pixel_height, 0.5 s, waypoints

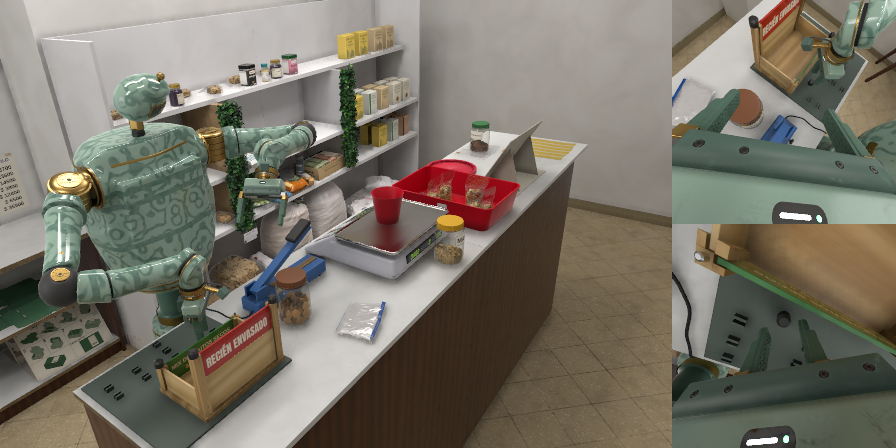R -413 875 1152, 0 100 -1, 4 -1 -100, 38. L -250 635 1333, -14 72 -68, -98 0 19, 110. Base. Camera 942, -2 44 90, 100 5 0

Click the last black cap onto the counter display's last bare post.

R204344022500500500500 L259220307
